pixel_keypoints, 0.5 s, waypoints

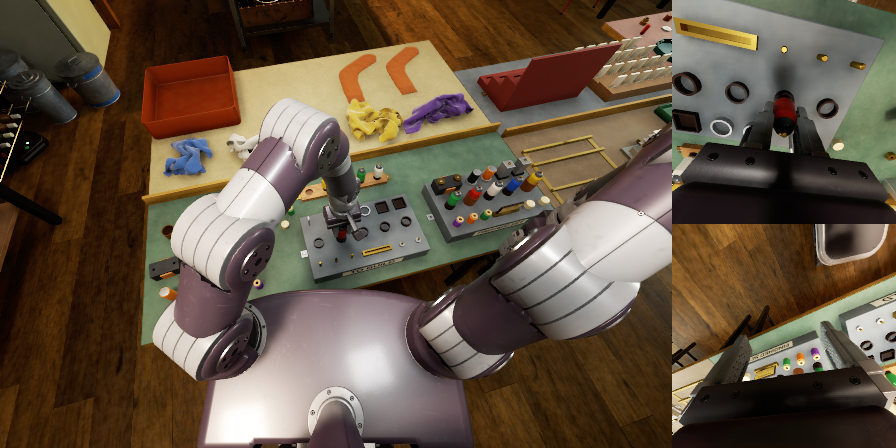R 454 63 670, 1 46 89, -100 0 1, 94. L 17 19 841, 0 47 88, -96 23 -13, 29. Base. Head 0 62. Camera 859, 0 -47 -88

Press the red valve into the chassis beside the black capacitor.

R723502504712536503664536503 L505477502499511502510506501 B500500500 E500500
